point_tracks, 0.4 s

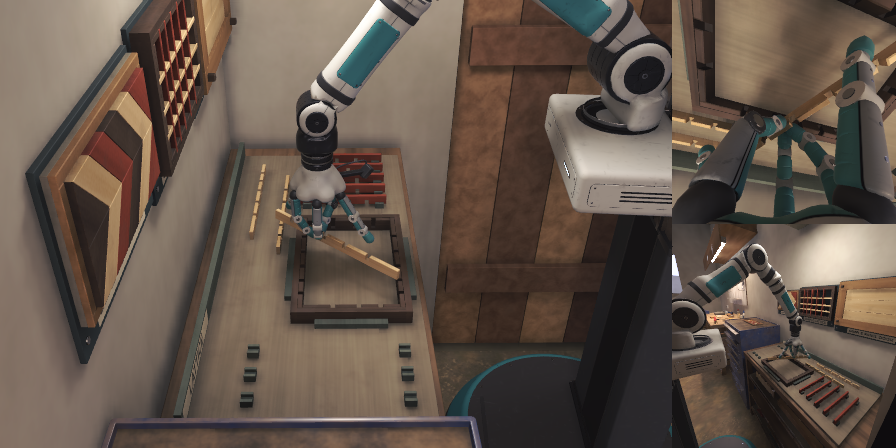R -34 12 1382, 0 83 56, -60 45 -66, 4, tips 0 -9 146, 99 -32 140, 6 9 145, -5 9 146, -101 -33 139. Base. Camera 881, -1 -83 -56
0: (316.6, 176.3, 1.315)
1: (321.4, 226.2, 1.390)
2: (314.0, 231.6, 1.374)
3: (0.000, -0.009, 0.146)
4: (0.099, -0.032, 0.140)
5: (0.006, 0.009, 0.145)
6: (-0.005, 0.009, 0.146)
7: (-0.101, -0.033, 0.139)
base: (0.000, 0.000, 0.000)

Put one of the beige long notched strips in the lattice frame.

0: (339.6, 182.1, 1.297)
1: (338.0, 230.0, 1.378)
2: (341.2, 240.1, 1.349)
3: (0.000, 0.018, 0.124)
4: (0.100, -0.032, 0.140)
5: (-0.008, -0.012, 0.128)
6: (0.008, -0.012, 0.128)
7: (-0.100, -0.032, 0.140)
